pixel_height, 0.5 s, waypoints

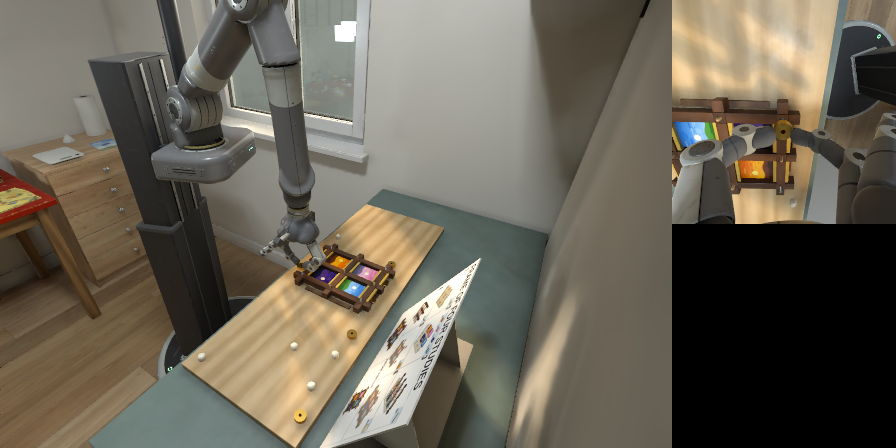R -97 645 788, 0 100 0, -83 0 55, 17, tips 0 -22 158, 30 124 158, 0 18 161, -30 126 156. Base. Camera 729, 0 54 84, 100 -1 0

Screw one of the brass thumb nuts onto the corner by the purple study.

R301266076500500500485t500511493i500502498m500481489r500499500 B500500500
